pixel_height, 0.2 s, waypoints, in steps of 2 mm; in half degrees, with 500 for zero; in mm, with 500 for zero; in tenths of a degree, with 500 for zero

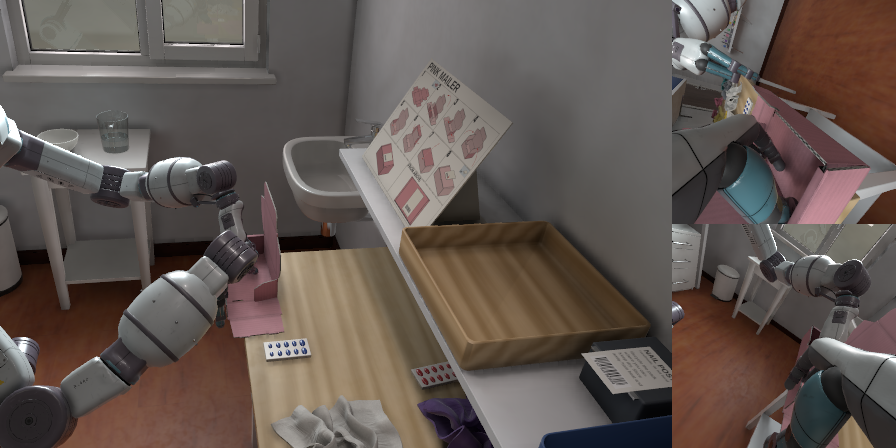R -207 899 1079, 1 100 0, -25 0 97, 46, tips 21 12 154, 21 103 155, 9 54 93. L -154 940 1335, 53 83 16, -10 -12 99, 24, tips 21 -28 153, 22 -92 154, 9 -54 93. Base. Camera 1746, 4 51 86, 100 -8 0

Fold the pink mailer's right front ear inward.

R225312415499500502501t500500500i500501500m501500500 L253263396503500502501t500500500i501497502m500500500 B500500500
